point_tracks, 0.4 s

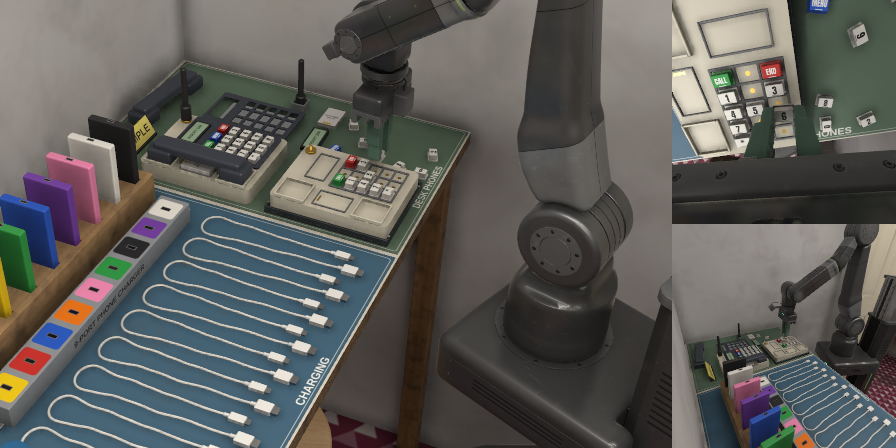R 65 -117 1650, -3 77 63, 46 -55 70, 18. Base. Camera 1013, 3 -78 -63
0: (382.2, 79.1, 1.574)
1: (372.2, 152.7, 1.637)
2: (383.0, 140.2, 1.664)
base: (0.000, 0.000, 0.000)

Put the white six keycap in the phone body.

0: (379.9, 83.4, 1.573)
1: (370.9, 156.9, 1.636)
2: (379.0, 144.9, 1.661)
